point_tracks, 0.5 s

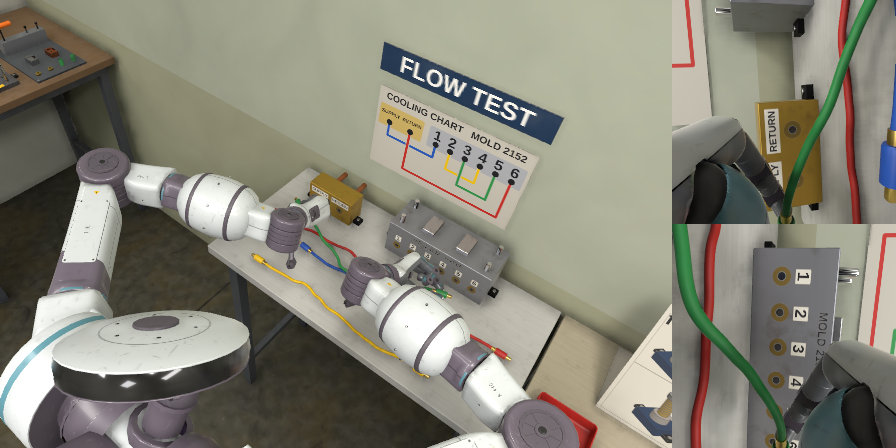R 250 165 1236, 79 53 31, 26 -74 62, 1, tips 21 42 153, 24 73 155, 9 55 81. L -97 -50 1395, -39 -21 89, -89 33 -32, 1, tips 19 -44 153, 24 -75 154, 9 -55 82. Base. Camera 1080, 7 -67 -74
0: (399.8, 265.1, 1.199)
1: (435.4, 293.3, 1.230)
2: (436.5, 286.2, 1.243)
3: (0.021, 0.042, 0.153)
4: (0.024, 0.073, 0.155)
5: (0.009, 0.055, 0.081)
10: (315.8, 213.4, 1.288)
11: (296.9, 206.1, 1.392)
12: (303.7, 203.8, 1.398)
13: (0.019, -0.044, 0.153)
14: (0.024, -0.075, 0.154)
15: (0.009, -0.055, 0.082)
base: (0.000, 0.000, 0.000)

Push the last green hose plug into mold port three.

0: (410.5, 274.7, 1.146)
1: (443.5, 295.1, 1.206)
2: (441.9, 288.1, 1.219)
3: (0.023, 0.063, 0.146)
4: (0.027, 0.054, 0.148)
5: (0.009, 0.056, 0.079)
10: (328.7, 224.4, 1.225)
11: (321.1, 218.4, 1.343)
12: (328.5, 217.9, 1.345)
13: (0.024, -0.063, 0.146)
14: (0.027, -0.057, 0.149)
15: (0.009, -0.056, 0.079)
